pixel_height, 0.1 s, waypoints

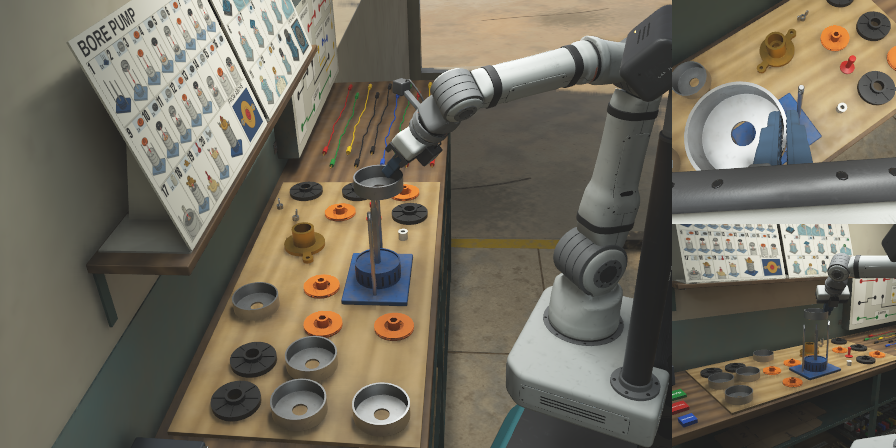R 51 614 1212, -49 77 41, 64 0 77, 5. Base. Camera 871, -4 51 86, 100 9 0

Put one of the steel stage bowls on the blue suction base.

R386168249500501500496 B500500500
